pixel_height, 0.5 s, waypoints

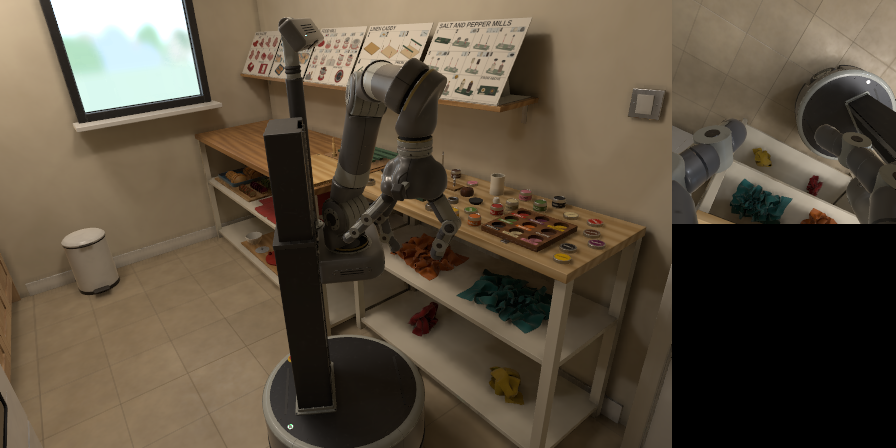R 116 396 737, -2 100 -2, -88 -1 47, 59, tips 0 -45 176, 30 121 160, 0 37 178, -30 121 160. Base. Camera 675, -3 42 91, 100 8 0

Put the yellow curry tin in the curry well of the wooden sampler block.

R428232279499431501500t500502500i500503497m500503500r500503497 B500500500
